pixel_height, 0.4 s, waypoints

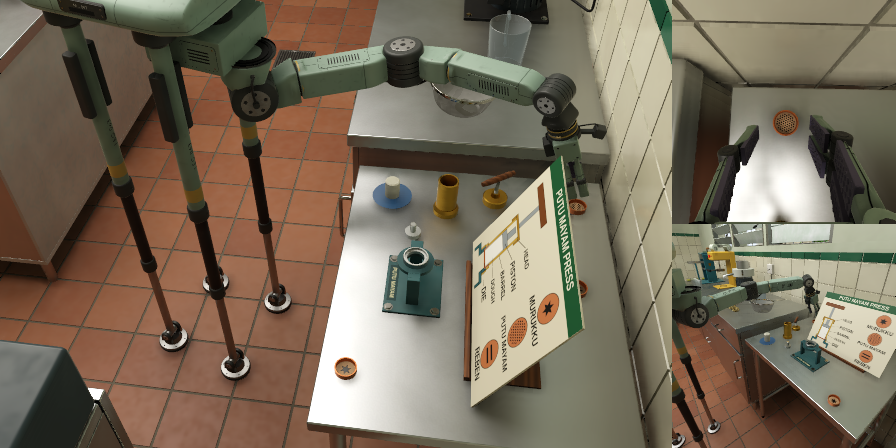R 520 1048 1179, 37 93 -6, -14 0 -99, 60. Base. Camera 1131, -2 70 71, 100 3 0

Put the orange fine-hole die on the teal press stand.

R576198032501500499496 B500500500
